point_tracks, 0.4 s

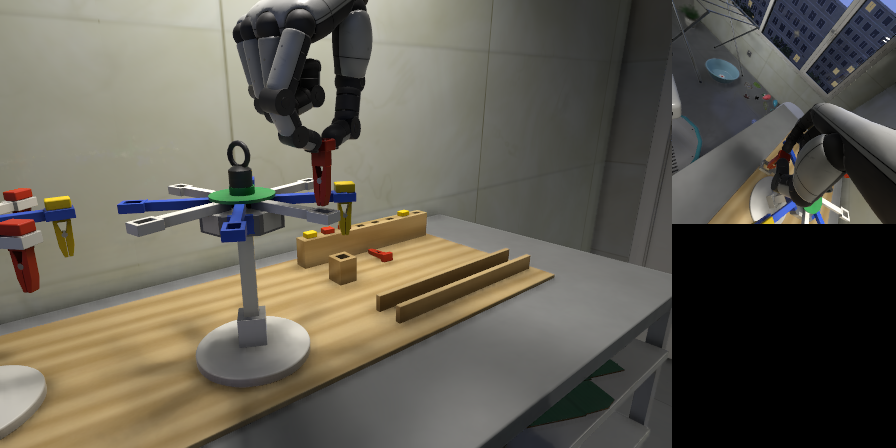R -17 -70 414, 0 97 25, -59 20 -78, 3, tips 25 49 154, 26 83 156, 9 64 89, -15 61 79, -31 59 72. Base. Camera 329, -2 -96 -29
0: (316.1, 19.9, 0.384)
1: (324.7, 151.6, 0.423)
2: (310.3, 153.3, 0.405)
3: (0.025, 0.049, 0.154)
4: (0.026, 0.083, 0.156)
5: (0.009, 0.064, 0.089)
6: (-0.015, 0.061, 0.079)
7: (-0.031, 0.059, 0.072)
base: (0.000, 0.000, 0.000)

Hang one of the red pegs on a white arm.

0: (318.0, 62.2, 0.392)
1: (325.3, 187.7, 0.430)
2: (312.7, 190.6, 0.415)
3: (0.026, 0.057, 0.151)
4: (0.027, 0.075, 0.152)
5: (0.009, 0.064, 0.090)
6: (-0.015, 0.062, 0.079)
